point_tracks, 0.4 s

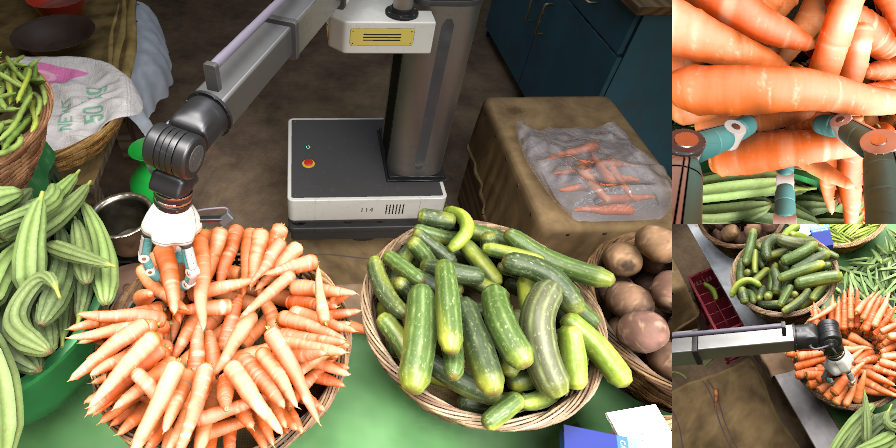R -295 83 887, -22 78 59, -19 56 -81, 49, tips 0 -37 147, 33 19 147, -19 12 152. Camera 991, 3 -68 -74
0: (171.5, 216.5, 0.816)
1: (178.2, 257.5, 0.915)
2: (160.6, 282.1, 0.859)
3: (0.000, -0.037, 0.147)
4: (0.033, 0.019, 0.147)
5: (-0.019, 0.012, 0.152)

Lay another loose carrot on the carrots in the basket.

0: (168.9, 217.5, 0.817)
1: (177.5, 258.4, 0.916)
2: (160.2, 282.7, 0.862)
3: (0.000, -0.035, 0.146)
